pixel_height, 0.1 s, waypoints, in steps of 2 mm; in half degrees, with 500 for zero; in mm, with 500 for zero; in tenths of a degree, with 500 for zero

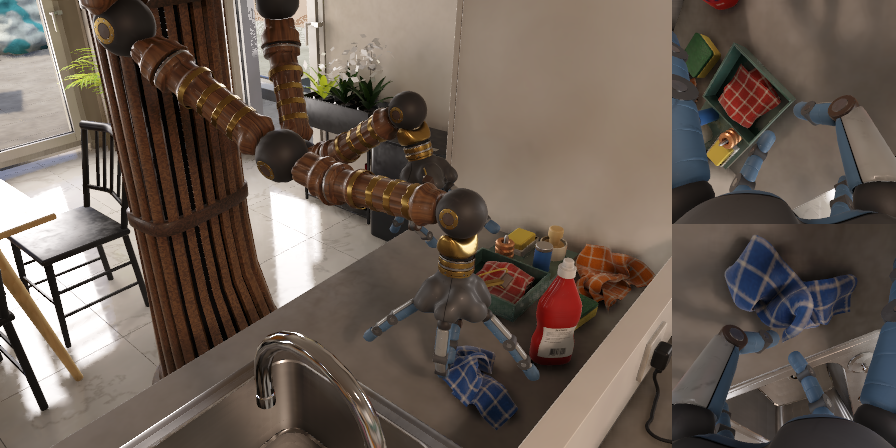R 179 714 781, -4 99 -13, -38 -14 -91, 25, tips 0 -22 179, 146 0 158, 0 23 179, -146 0 157. L 218 638 1104, 27 93 -25, -73 3 -68, 43, tips 0 31 179, 144 0 160, 0 -31 179, -144 0 160. Base. Camera 1686, -1 48 88, 100 3 0

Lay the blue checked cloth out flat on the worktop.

R449371476500499500501t500500500i500500500m499501500r499500500 L440234524500500500499t500500500i503500497m500500500r496500497 B500500500
